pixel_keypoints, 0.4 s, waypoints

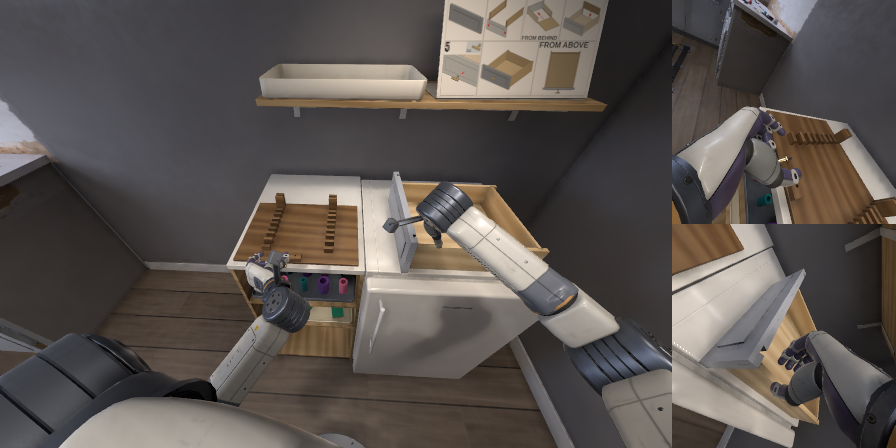R 267 35 610, 42 68 60, 5 -68 73, 29, tips 15 25 125, 21 69 126, 4 69 125, -13 69 122, -27 71 109. L -177 88 642, 12 -35 93, 99 -1 -14, 39, tips 15 -9 125, 15 -83 126, 6 -44 73, -10 -40 65, -22 -39 59. Base. Head 22 43. Camera 574, 0 -73 -68

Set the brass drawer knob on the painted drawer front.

R590469500601526505596511495t500500500r501500500l500500500 L420594541449556533427556535t500502500i500497500m500500500r500500501l500500501 B500500500
